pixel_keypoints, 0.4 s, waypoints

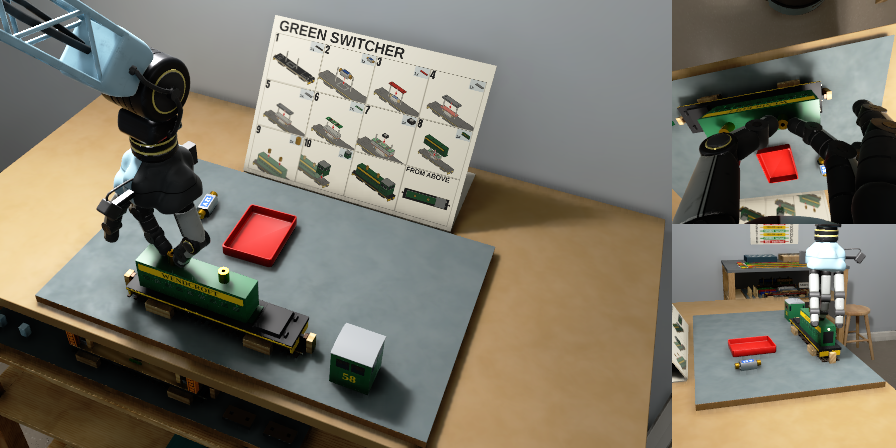R -240 34 1040, -4 74 67, -81 -41 42, 10, tips 0 -19 176, 30 96 176, 0 14 177, -30 108 171. Camera 857, 5 -75 -66

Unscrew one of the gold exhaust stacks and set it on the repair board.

R325437500342531508328533493t500508498i500501500m500491496r500500500
